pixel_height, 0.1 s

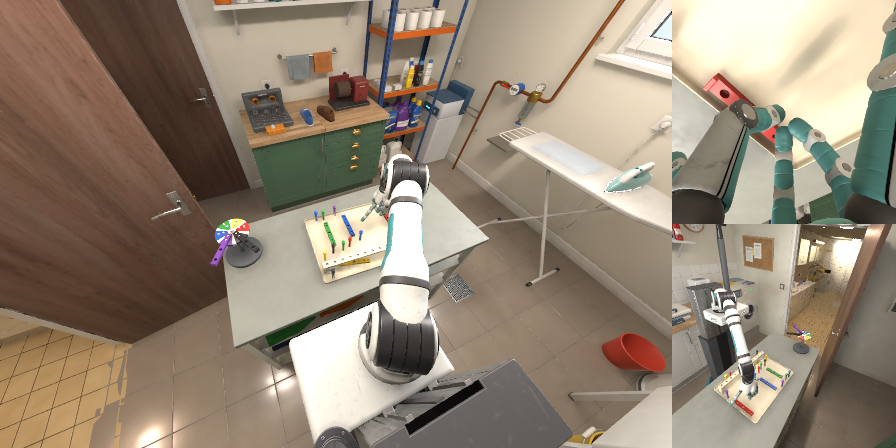R 228 858 772, -1 100 -1, -27 1 96, 8, tips 0 -12 146, 111 -36 131, 7 10 147, -7 10 147, -109 -35 133. Base. Camera 933, 0 78 63, 100 0 0

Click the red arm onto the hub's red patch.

R386210064501493499499t500499500i502499498m500500500r500500500l496499496 B500500500
